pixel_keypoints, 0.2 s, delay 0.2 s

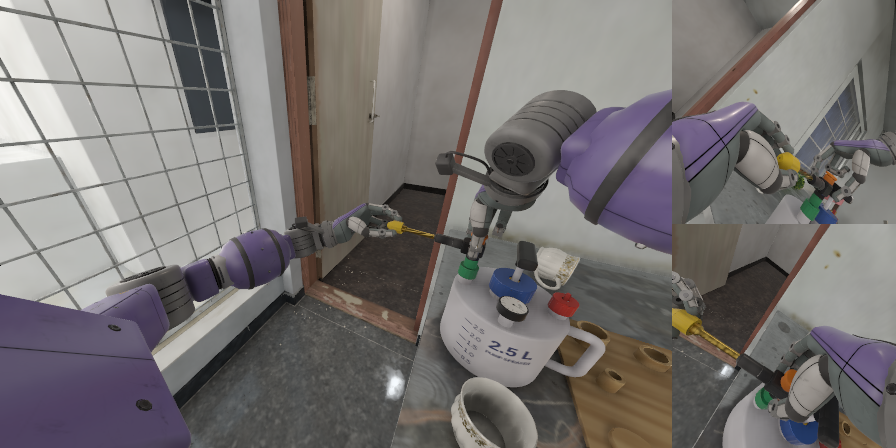R 251 38 415, 0 88 47, 53 -40 75, 35, tips 15 22 124, 24 73 125, 6 72 125, -10 40 66. L 125 5 497, 83 25 -49, -50 72 -48, 18, tips 15 -29 124, 24 -63 125, 6 -62 125, -10 -40 62. Base. Head 40 28. Camera 448, 0 -88 -47

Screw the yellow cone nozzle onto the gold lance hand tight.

R658434500635542495638519505t500499500i501500500r500500500 L509483503556509526558494481t501485496i499508498m500506498r500499496 B500500500
